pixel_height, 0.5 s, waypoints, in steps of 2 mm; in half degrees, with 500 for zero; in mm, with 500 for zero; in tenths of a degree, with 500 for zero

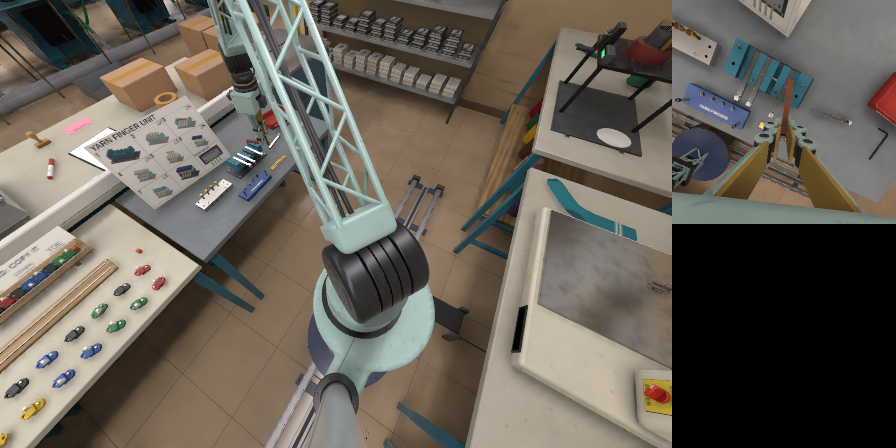R -337 710 876, 0 100 -1, 20 1 98, 9. Base. Camera 1653, 0 86 51, 100 0 0

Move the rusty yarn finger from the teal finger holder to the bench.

R285134454501438500491 B500500500
